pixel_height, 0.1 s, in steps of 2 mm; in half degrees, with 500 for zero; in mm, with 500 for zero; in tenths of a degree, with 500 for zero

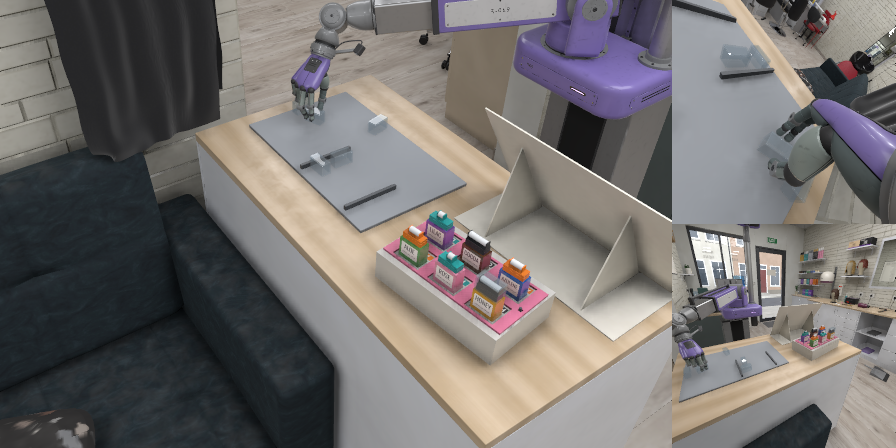R -47 950 1535, 0 100 -1, -55 0 -83, 36, tips 15 22 122, 24 73 123, 7 72 123, -9 31 78, -18 32 70. Base. Camera 1869, 1 65 76, 100 -1 0

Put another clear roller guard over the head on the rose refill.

R314110460500500500493t500503500i499493500m500496500r500500500l501501500 B500500500
